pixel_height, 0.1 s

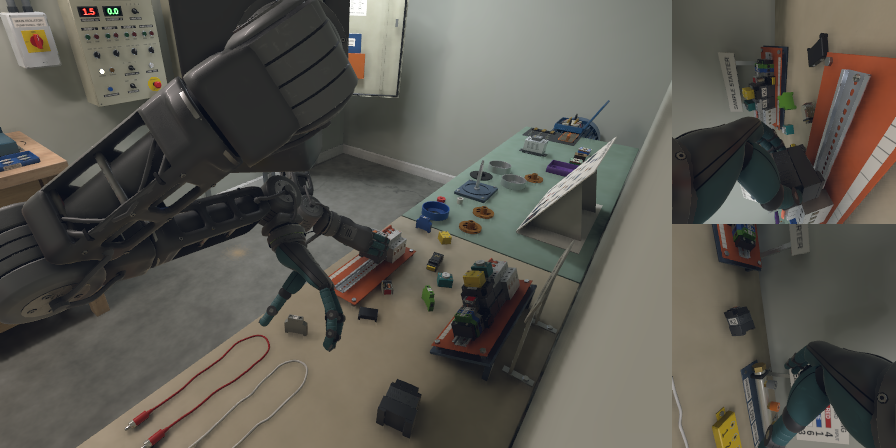R -53 473 452, -27 72 -64, 93 4 -35, 96, tips 15 -12 123, 21 106 124, 4 106 125, -13 107 122. L 107 599 887, 51 58 63, -77 0 63, 52, tips 17 -14 125, 21 -81 125, 4 -81 125, -13 -81 121. Base. Camera 687, 1 51 86, 100 -2 0

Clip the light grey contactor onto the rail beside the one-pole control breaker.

R297329213t500500500i500500500r500500500 L370247078500500500485t502451481i499529493m500518496r500506500 B500500500
